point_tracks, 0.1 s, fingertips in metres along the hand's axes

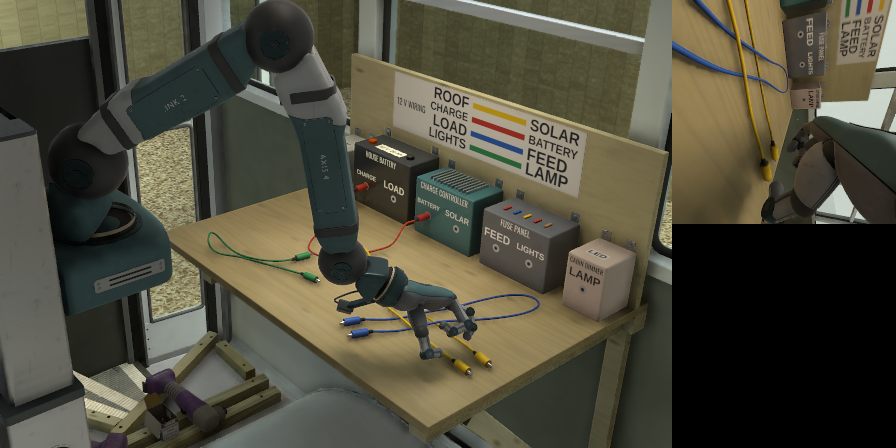R 192 201 1359, 46 88 -11, 80 -36 48, 30, tips 16 16 107, 16 78 107, 6 44 74. Base. Camera 806, 1 -90 -44
0: (419.7, 282.7, 1.373)
1: (443.9, 356.5, 1.347)
2: (467.1, 342.8, 1.371)
3 thumb: (0.016, 0.016, 0.107)
4 index: (0.016, 0.078, 0.107)
5 middle: (0.006, 0.044, 0.074)
base: (0.000, 0.000, 0.000)

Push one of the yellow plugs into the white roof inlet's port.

0: (423.3, 286.6, 1.372)
1: (448.2, 360.0, 1.347)
2: (469.7, 347.5, 1.369)
3 thumb: (0.017, 0.020, 0.106)
4 index: (0.017, 0.073, 0.107)
